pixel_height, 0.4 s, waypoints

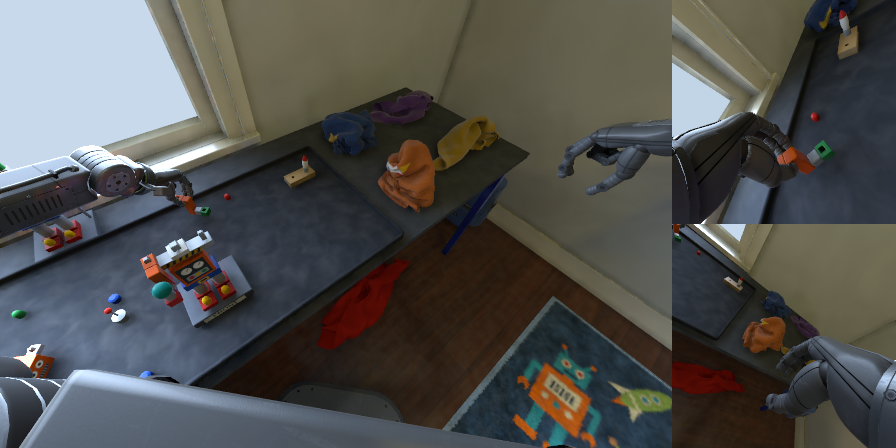R 390 272 293, 0 100 0, -38 0 93, 31, tips 13 18 105, 20 61 106, 5 61 106, -8 34 56, -18 33 50. L -380 480 431, 0 100 0, -12 0 -99, 13, tips 13 -27 104, 20 -53 105, 5 -53 105, -9 -34 50, -18 -34 45. Base. Camera 555, 1 80 60, 100 -1 0

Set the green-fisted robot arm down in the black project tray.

R580178283500500500501t500500500i500500500m500500500r500501499l500500500 L224203091500595501487t501483494i499509497m500509496r500499497l500500499 B500500500
